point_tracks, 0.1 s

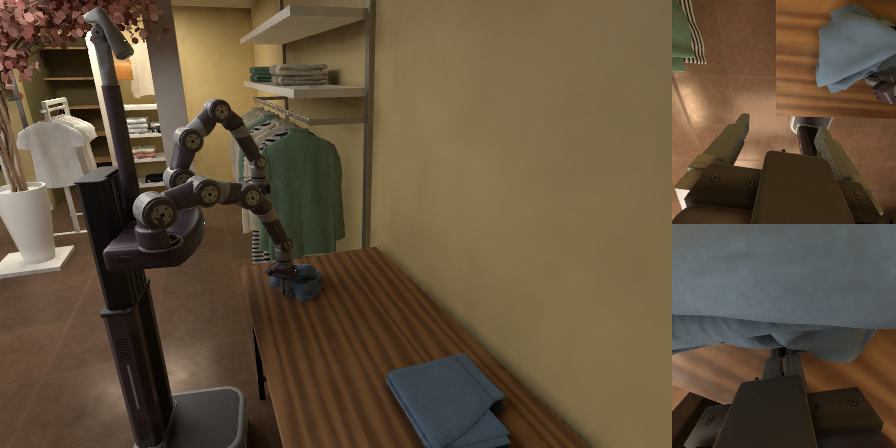R -209 285 1660, 1 93 36, 90 15 -41, 9. L -341 -66 1811, 1 93 36, 17 35 -92, 94. Base. Camera 877, -1 -93 -36
0: (283.6, 265.2, 1.616)
1: (282.4, 290.0, 1.665)
2: (288.2, 291.5, 1.654)
10: (258.6, 183.2, 1.768)
11: (260.5, 212.7, 1.758)
12: (260.6, 204.8, 1.863)
base: (0.000, 0.000, 0.000)

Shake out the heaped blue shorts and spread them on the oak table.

0: (283.6, 265.9, 1.617)
1: (282.2, 290.6, 1.666)
2: (287.9, 292.1, 1.655)
10: (258.6, 183.2, 1.767)
11: (260.5, 212.7, 1.758)
12: (260.6, 204.8, 1.863)
